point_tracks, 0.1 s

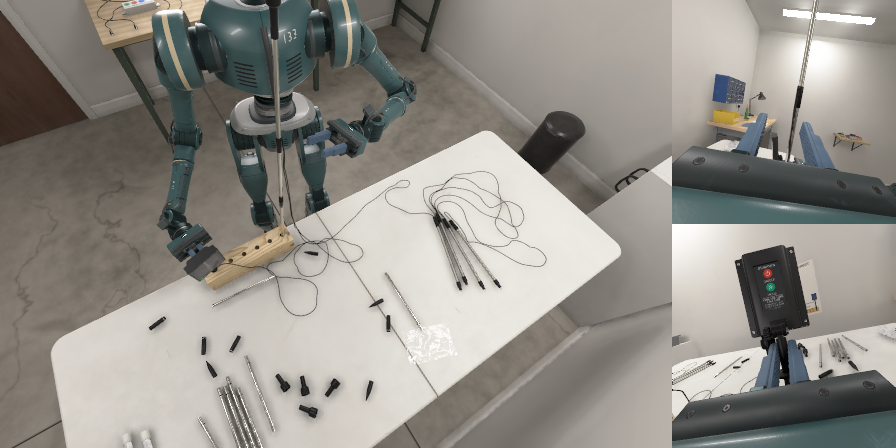R -367 108 895, 69 56 -47, -72 61 -33, 12. L -42 -191 783, -70 39 -60, -67 -64 37, 46. Base. Camera 1770, 4 -49 -87
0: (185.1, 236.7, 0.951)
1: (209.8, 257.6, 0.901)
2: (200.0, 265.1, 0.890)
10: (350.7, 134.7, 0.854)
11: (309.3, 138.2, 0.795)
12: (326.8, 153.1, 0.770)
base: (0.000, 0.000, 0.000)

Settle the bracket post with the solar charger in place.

0: (184.5, 236.0, 0.950)
1: (207.2, 258.1, 0.897)
2: (201.0, 262.9, 0.890)
